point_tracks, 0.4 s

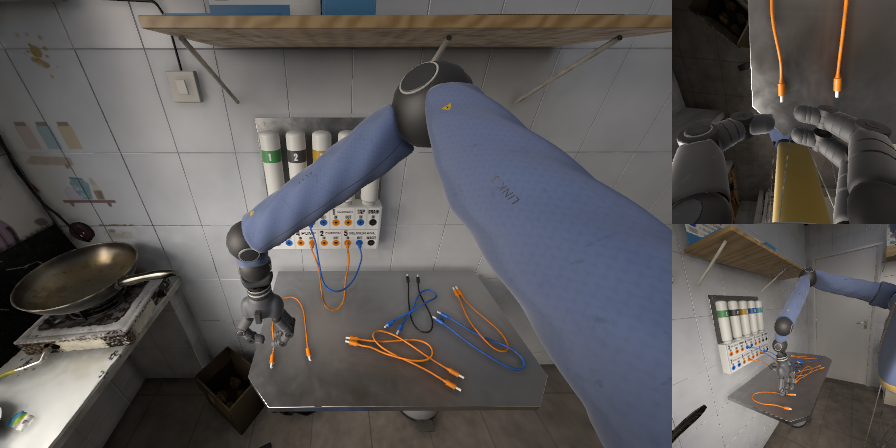R -194 338 717, 1 90 44, 100 -2 3, 20, tips 0 -22 159, 15 21 160, -15 21 160. Base. Head 7 31. Camera 773, 0 -86 -52
0: (262.2, 308.9, 0.664)
1: (260.9, 340.2, 0.716)
2: (275.0, 339.7, 0.718)
3: (0.000, -0.022, 0.159)
4: (0.015, 0.021, 0.160)
5: (-0.015, 0.021, 0.160)
base: (0.000, 0.000, 0.000)
head: (0.130, 0.537)

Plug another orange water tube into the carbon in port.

0: (264.9, 313.1, 0.712)
1: (263.5, 342.3, 0.764)
2: (276.8, 341.3, 0.767)
3: (0.000, -0.023, 0.159)
head: (0.129, 0.538)
